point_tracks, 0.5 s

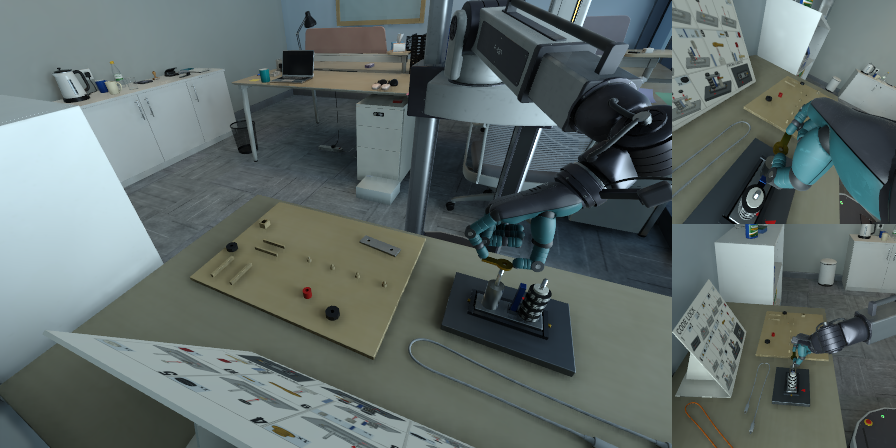R 242 61 454, -17 92 34, -93 -26 25, 14, tips 17 24 105, 17 72 105, 7 34 78, -8 29 70, -18 31 63. Base. Camera 443, -6 -81 -59
0: (528.0, 186.2, 0.413)
1: (509.1, 267.2, 0.450)
2: (484.7, 260.4, 0.458)
3: (0.017, 0.024, 0.105)
4: (0.017, 0.072, 0.105)
5: (0.007, 0.034, 0.078)
6: (-0.008, 0.029, 0.070)
7: (-0.018, 0.031, 0.063)
base: (0.000, 0.000, 0.000)

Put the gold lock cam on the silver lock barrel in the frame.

0: (523.3, 190.6, 0.417)
1: (502.9, 269.5, 0.455)
2: (488.6, 265.8, 0.461)
3: (0.017, 0.027, 0.104)
4: (0.018, 0.068, 0.103)
6: (-0.008, 0.029, 0.069)
7: (-0.017, 0.031, 0.062)
